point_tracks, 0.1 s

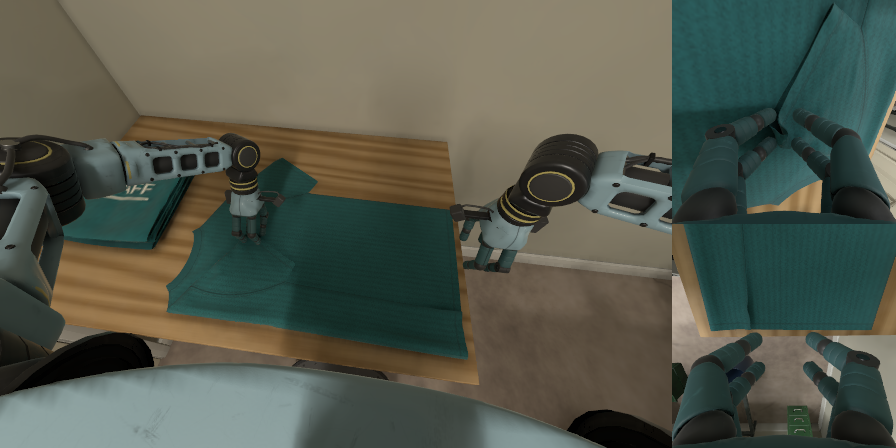R 272 52 512, 0 53 85, 14 -84 53, 44, tips 19 -30 131, 19 30 131, -19 30 131, -19 -30 131. L -214 27 684, -5 80 60, -13 59 -80, 16, tips 19 17 131, 19 -16 131, -19 -16 131, -19 16 131. Base. Head 8 58. Camera 1424, 0 -53 -85
0: (510.3, 215.1, 0.411)
1: (477.8, 265.0, 0.495)
2: (473.1, 235.3, 0.529)
3: (0.019, -0.030, 0.131)
4: (0.019, 0.030, 0.131)
5: (-0.019, 0.030, 0.131)
6: (-0.019, -0.030, 0.131)
10: (245.0, 193.1, 0.612)
11: (249.4, 238.0, 0.669)
12: (254.8, 229.3, 0.698)
13: (0.019, 0.017, 0.131)
14: (0.019, -0.016, 0.131)
15: (-0.019, -0.016, 0.131)
16: (-0.019, 0.016, 0.131)
base: (0.000, 0.000, 0.000)
head: (0.140, 1.012)

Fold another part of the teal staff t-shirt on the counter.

0: (510.3, 215.1, 0.411)
1: (477.9, 265.1, 0.495)
2: (473.1, 235.2, 0.530)
4: (0.019, 0.031, 0.131)
10: (244.9, 192.8, 0.610)
11: (249.0, 238.2, 0.667)
12: (255.6, 226.8, 0.703)
13: (0.019, 0.022, 0.131)
14: (0.019, -0.022, 0.131)
15: (-0.019, -0.022, 0.131)
16: (-0.019, 0.022, 0.131)
head: (0.142, 1.012)
